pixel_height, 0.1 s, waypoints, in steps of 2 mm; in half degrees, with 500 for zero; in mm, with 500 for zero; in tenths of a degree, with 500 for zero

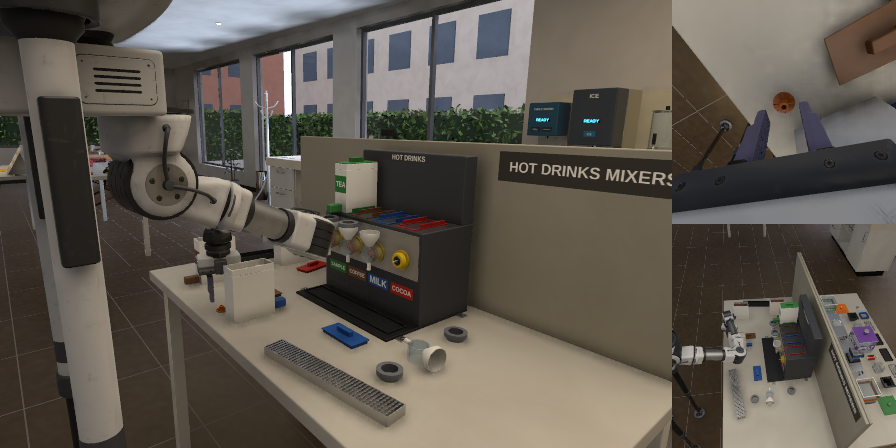R -317 463 1172, 0 100 0, 92 0 38, 36. Base. Camera 1246, 0 21 98, 100 0 0

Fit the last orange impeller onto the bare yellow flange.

R220303380500500500464 B500500500
